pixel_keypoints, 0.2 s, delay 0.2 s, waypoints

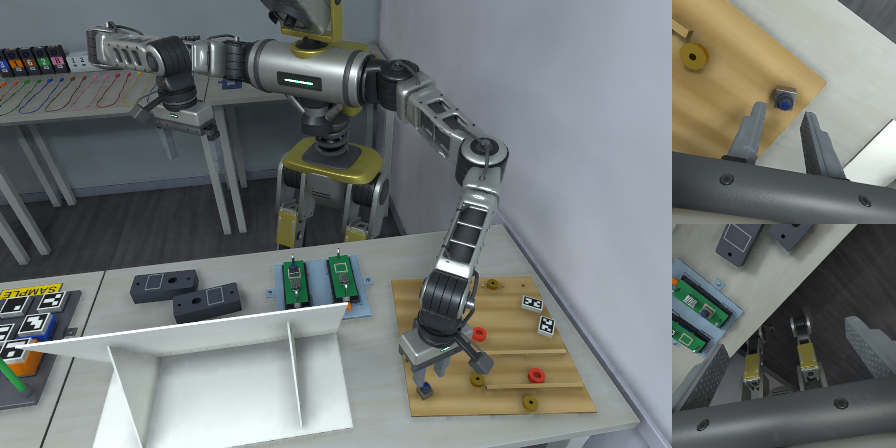R -292 -135 907, 2 77 63, -90 -25 34, 110. L 165 266 777, 2 77 63, -91 28 -32, 34. Base. Camera 772, -2 -77 -63

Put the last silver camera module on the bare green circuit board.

R345320501 L600658501579730500604712500 B500500500
